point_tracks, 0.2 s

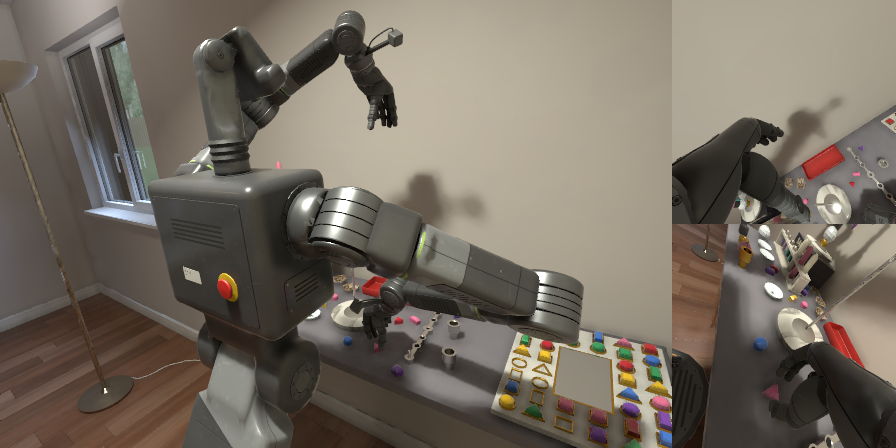R 109 310 918, 9 95 29, -35 -24 90, 33, tips 15 23 124, 24 71 125, 7 72 125, -10 40 66, -22 39 59. L 117 -255 863, 9 95 29, -58 29 -76, 96, tips 15 12 123, 21 -106 124, 4 -106 125, -13 -107 122, -28 -104 102. Base. Camera 608, -9 -95 -29
0: (373.1, 298.2, 0.883)
1: (380.2, 343.3, 0.894)
2: (371.1, 332.5, 0.942)
3: (0.015, 0.023, 0.124)
4: (0.024, 0.071, 0.125)
5: (0.007, 0.072, 0.125)
6: (-0.010, 0.040, 0.066)
7: (-0.022, 0.039, 0.059)
10: (378.7, 71.4, 0.828)
11: (369.7, 123.9, 0.819)
12: (391.5, 121.2, 0.907)
13: (0.015, 0.012, 0.123)
14: (0.021, -0.106, 0.124)
15: (0.004, -0.106, 0.125)
16: (-0.013, -0.107, 0.122)
17: (-0.028, -0.104, 0.102)
base: (0.000, 0.000, 0.000)

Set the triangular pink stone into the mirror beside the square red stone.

0: (373.4, 301.2, 0.885)
1: (380.0, 345.5, 0.898)
2: (371.8, 335.7, 0.941)
3: (0.015, 0.026, 0.124)
4: (0.024, 0.067, 0.125)
5: (0.007, 0.068, 0.125)
6: (-0.010, 0.041, 0.065)
7: (-0.021, 0.039, 0.059)
10: (378.6, 71.4, 0.829)
11: (369.6, 123.9, 0.819)
12: (391.5, 121.2, 0.908)
